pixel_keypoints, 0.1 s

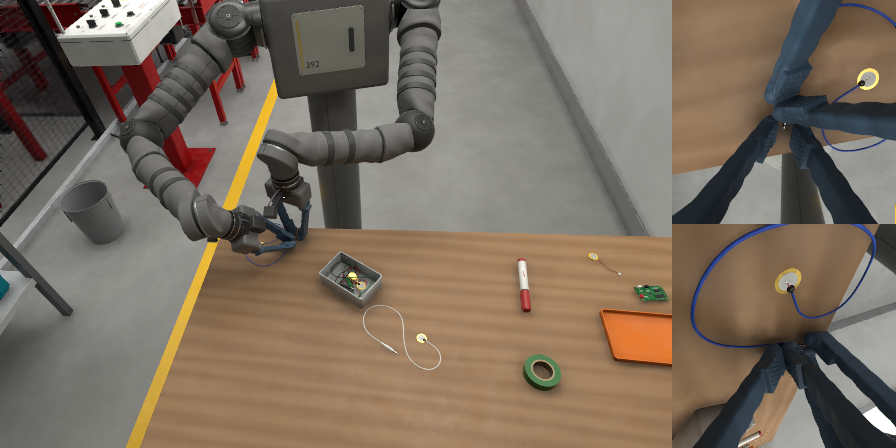R -116 44 1057, 62 23 75, -17 -89 41, 0. L -99 20 1086, 7 69 72, -88 -30 37, 14. Camera 806, -7 -69 -72

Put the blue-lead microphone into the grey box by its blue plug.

R414512504452533504451522504 L453460502454509502466515502
